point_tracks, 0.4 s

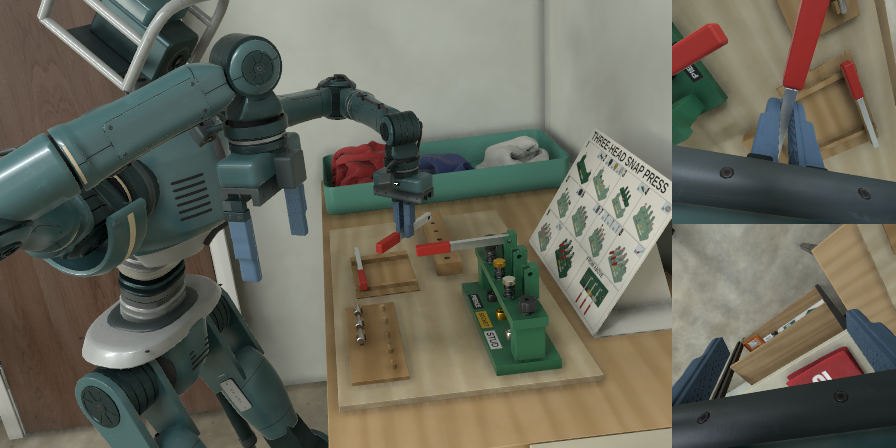R -69 26 800, 12 91 39, 38 -40 83, 110. L 138 12 1390, 8 92 39, -78 -18 60, 10. Base. Camera 735, -12 -91 -39
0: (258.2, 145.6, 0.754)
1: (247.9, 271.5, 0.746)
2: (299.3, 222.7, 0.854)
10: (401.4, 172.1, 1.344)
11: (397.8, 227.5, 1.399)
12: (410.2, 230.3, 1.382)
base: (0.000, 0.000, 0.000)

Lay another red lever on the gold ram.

0: (258.2, 145.9, 0.753)
1: (247.9, 271.8, 0.746)
2: (299.3, 222.9, 0.854)
10: (420.5, 166.2, 1.268)
11: (418.2, 224.8, 1.323)
12: (423.7, 228.4, 1.306)
